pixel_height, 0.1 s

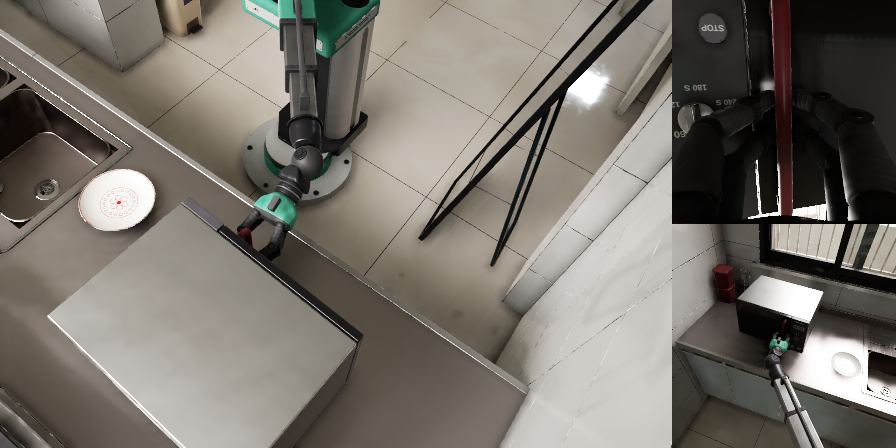R -108 1075 559, -47 28 -84, 87 0 -49, 10, tips 18 -13 146, 18 13 147, -18 7 147, -18 -7 147. Camera 1210, 6 85 52, 100 -7 0

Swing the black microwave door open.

R248256135500500500490t500524488i500465480m500470480r500530480
